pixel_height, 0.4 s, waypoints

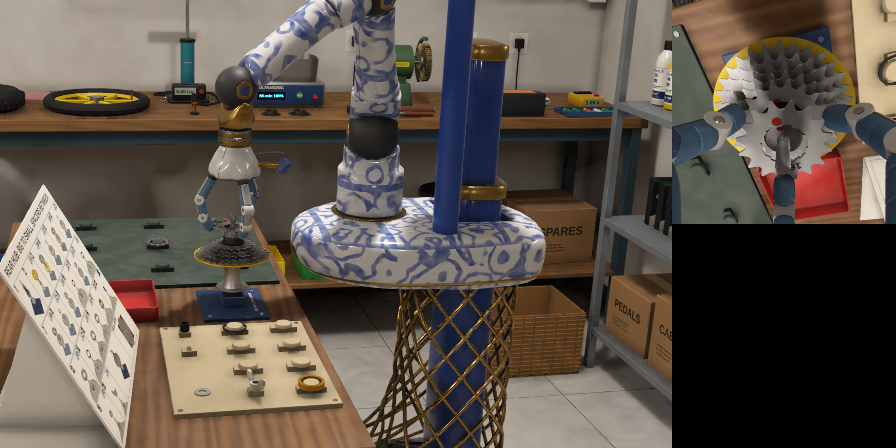R -165 538 1792, -1 100 1, -52 0 -85, 64, tips 0 -39 147, 35 20 146, -36 21 147. Base. Camera 689, 1 28 96, 100 -4 0

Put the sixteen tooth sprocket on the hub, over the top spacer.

R232230138500500501496t500501500i498499500m502499500 B500500500
